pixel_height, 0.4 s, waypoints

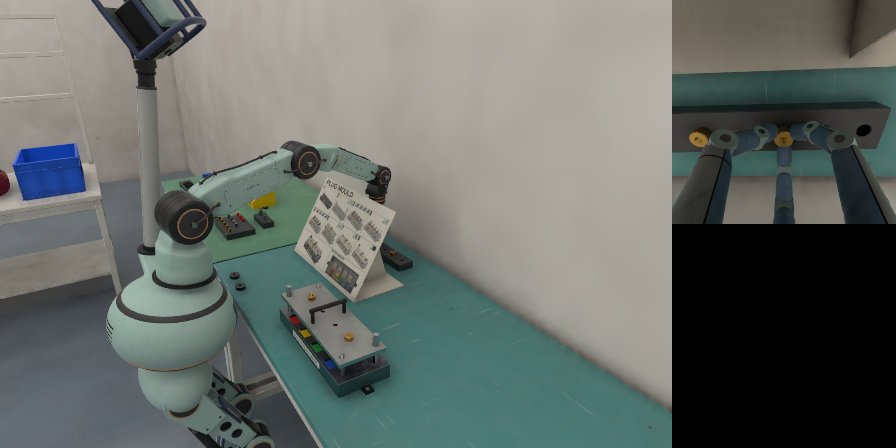R 137 722 1534, 1 100 0, 3 0 100, 16, tips 0 -16 145, 14 8 145, -14 9 145. Base. Camera 765, -1 39 92, 100 2 0

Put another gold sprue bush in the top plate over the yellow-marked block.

R384206194501506500485t500509496i489494494m512493493 B500500500
